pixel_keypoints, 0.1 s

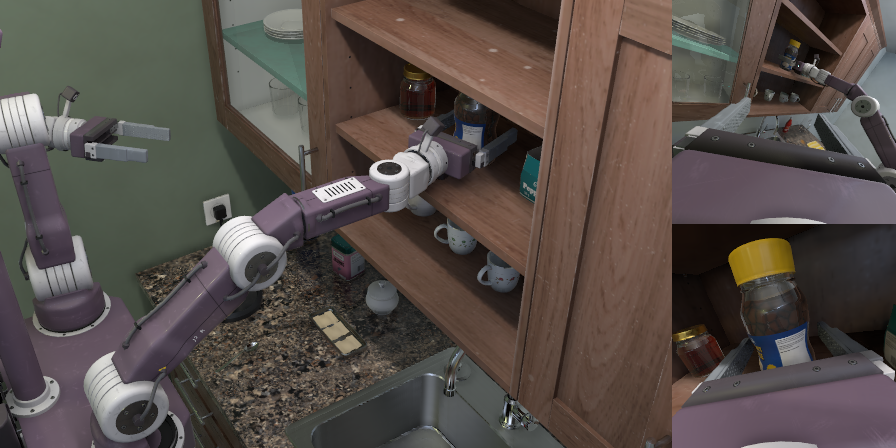R 263 -176 1433, 68 -44 59, 73 37 -57, 110. L -355 -154 1543, 98 13 -12, -17 43 -89, 110. Camera 1446, -3 -82 -57

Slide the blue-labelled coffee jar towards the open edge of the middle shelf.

R604391500623343493665365509 L259369500305398500329364500
